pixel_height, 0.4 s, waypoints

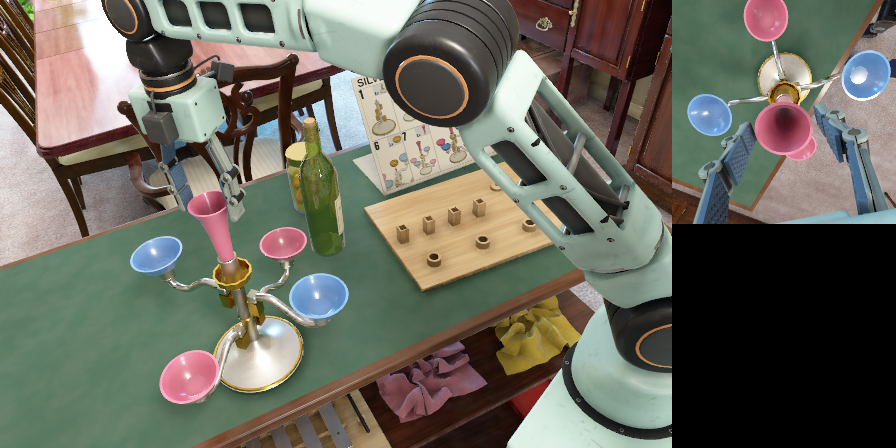R -230 450 600, 0 100 1, 92 1 -38, 73. Base. Camera 819, -7 65 76, 99 10 0

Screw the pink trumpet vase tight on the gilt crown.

R216175420506478510511 B500500500
